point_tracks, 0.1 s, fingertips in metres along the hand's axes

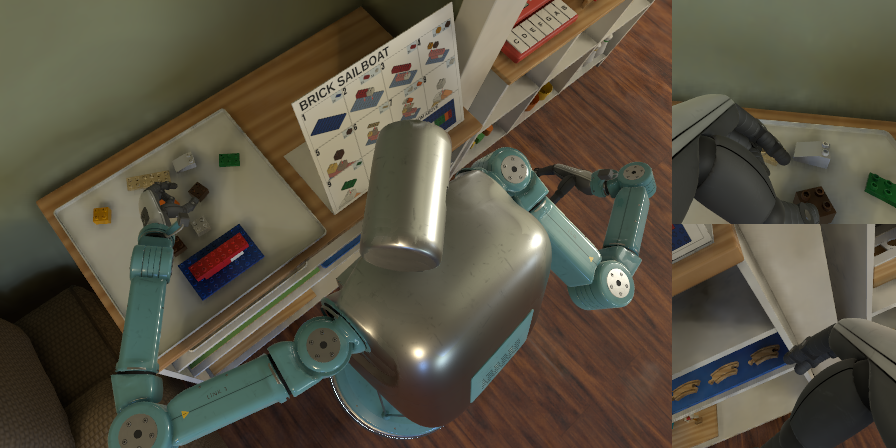R 491 -74 1222, -78 52 34, -17 -71 69, 96, tips 15 -12 123, 21 106 124, 4 106 125. L -329 -64 1050, 40 -34 85, 81 56 -16, 27, tips 15 -18 124, 15 -76 125, 6 -44 74. Base. Camera 1823, 6 -36 -93
0: (578.1, 166.4, 1.181)
1: (543.0, 209.4, 1.182)
2: (522.1, 178.4, 1.262)
3 thumb: (0.015, -0.012, 0.123)
4 index: (0.021, 0.106, 0.124)
5 middle: (0.004, 0.106, 0.125)
10: (139.9, 211.2, 0.948)
11: (189.8, 199.1, 1.047)
12: (173.1, 187.2, 1.054)
13 thumb: (0.015, -0.018, 0.124)
14 index: (0.015, -0.076, 0.125)
15 middle: (0.006, -0.044, 0.074)
base: (0.000, 0.000, 0.000)

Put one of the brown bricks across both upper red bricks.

0: (578.1, 166.4, 1.181)
1: (543.0, 209.5, 1.182)
2: (522.2, 178.4, 1.262)
10: (140.7, 210.9, 0.953)
11: (190.1, 198.5, 1.051)
12: (173.3, 186.6, 1.058)
